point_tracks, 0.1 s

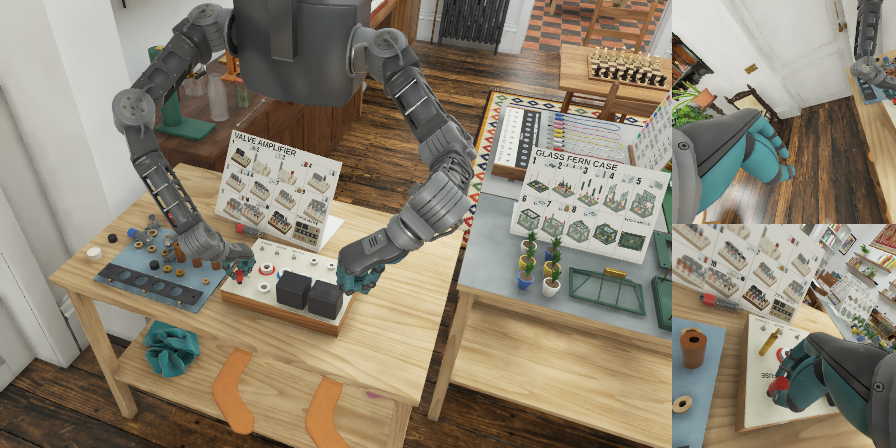R -275 139 1427, -3 76 65, 77 -40 50, 16, tips 15 30 124, 23 62 125, 6 60 125, -10 43 56. L 37 113 883, -8 77 63, 98 -5 19, 4, tips 15 -33 124, 16 -61 125, 7 -43 74, -10 -40 66. Base. Camera 1936, 3 -77 -63
0: (234.0, 240.8, 1.349)
1: (232.7, 274.7, 1.418)
2: (243.6, 269.1, 1.436)
3: (0.015, 0.030, 0.124)
4: (0.023, 0.062, 0.125)
5: (0.006, 0.060, 0.125)
6: (-0.010, 0.043, 0.056)
10: (363.9, 236.1, 0.807)
11: (362.5, 287.0, 0.886)
12: (349.1, 288.1, 0.881)
13: (0.015, -0.033, 0.124)
14: (0.016, -0.061, 0.125)
15: (0.007, -0.043, 0.074)
16: (-0.010, -0.040, 0.066)
base: (0.000, 0.000, 0.000)

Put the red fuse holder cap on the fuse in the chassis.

0: (234.0, 240.5, 1.348)
1: (235.0, 273.3, 1.421)
2: (241.3, 270.0, 1.432)
3: (0.016, 0.048, 0.118)
4: (0.022, 0.052, 0.122)
5: (0.006, 0.053, 0.122)
10: (364.0, 236.2, 0.807)
11: (362.8, 287.1, 0.886)
12: (349.0, 288.2, 0.881)
14: (0.015, -0.060, 0.125)
